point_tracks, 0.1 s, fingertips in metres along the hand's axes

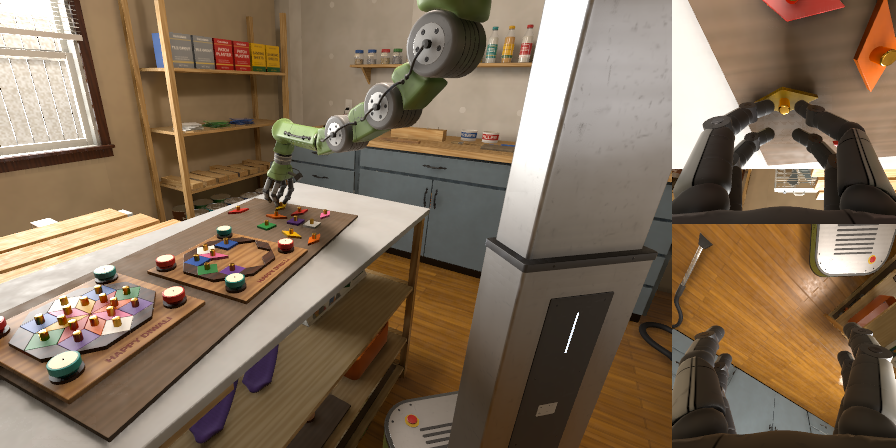R 768 -130 1143, -2 93 37, -98 6 -19, 126, tips 18 -74 147, 18 74 147, -18 74 147, -18 -74 147. L -215 -87 1287, -19 86 47, -56 30 -77, 21, tips 19 19 147, 18 -18 146, -18 -19 146, -18 18 146. Base. Camera 442, 2 -93 -37
0: (580.8, 145.8, 1.098)
1: (589.4, 182.1, 1.157)
2: (551.4, 183.9, 1.129)
3 thumb: (0.018, -0.074, 0.147)
4 index: (0.018, 0.074, 0.147)
5 middle: (-0.018, 0.074, 0.147)
6 ring: (-0.018, -0.074, 0.147)
10: (280.4, 168.7, 1.230)
11: (272.6, 200.6, 1.271)
12: (280.3, 197.8, 1.303)
13 thumb: (0.019, 0.019, 0.147)
14 index: (0.018, -0.018, 0.146)
15 middle: (-0.018, -0.019, 0.146)
16 ring: (-0.018, 0.018, 0.146)
base: (0.000, 0.000, 0.000)

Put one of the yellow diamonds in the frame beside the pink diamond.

0: (580.9, 145.8, 1.098)
1: (589.4, 182.1, 1.157)
2: (551.4, 183.9, 1.129)
10: (280.3, 168.6, 1.230)
11: (273.0, 200.3, 1.273)
12: (279.7, 197.9, 1.300)
13 thumb: (0.019, 0.015, 0.147)
14 index: (0.018, -0.015, 0.147)
15 middle: (-0.018, -0.016, 0.147)
16 ring: (-0.018, 0.015, 0.147)
